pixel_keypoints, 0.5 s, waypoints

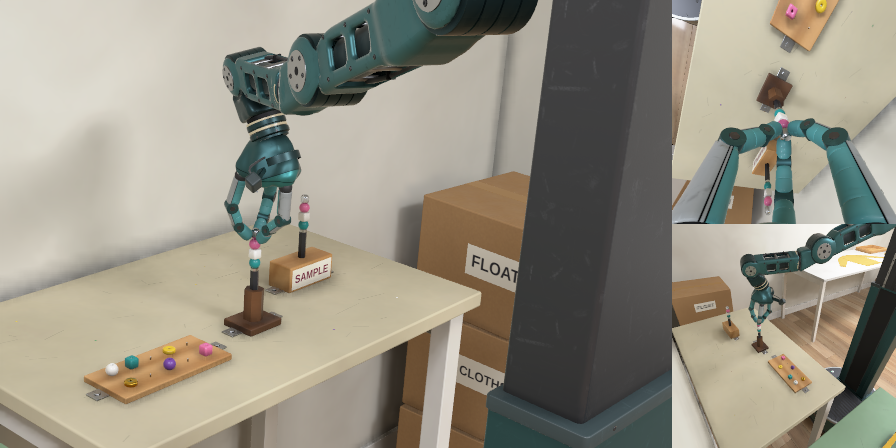R -121 11 1709, -19 88 44, -73 -43 54, 9, tips 0 -12 152, 12 7 152, -12 7 152. Base. Camera 740, 7 -94 -33

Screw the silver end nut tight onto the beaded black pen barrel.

R418403497418513500423504500t500506497i492495496m508495495 B500500500
